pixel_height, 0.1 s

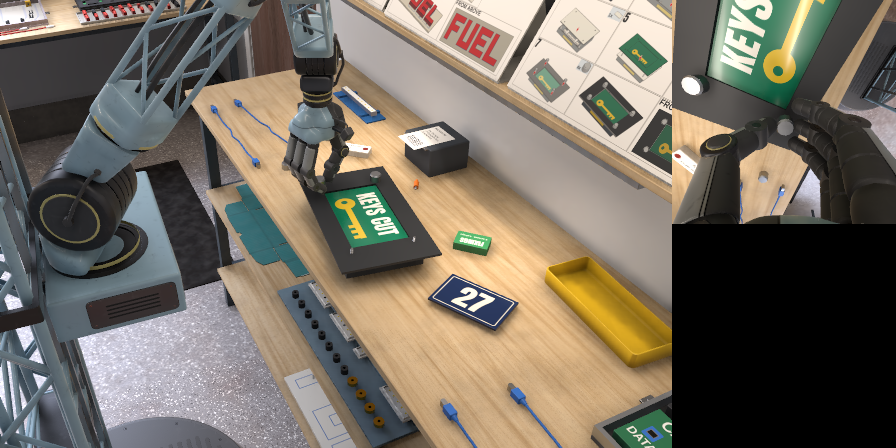R -48 783 1301, 0 100 0, -79 0 -61, 21, tips 0 -21 176, 30 19 178, 0 22 179, -30 17 177. Camera 869, -1 57 82, 100 2 0

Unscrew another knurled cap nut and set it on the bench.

R319175086500500500485t500507498i500499499m500492497r500499499
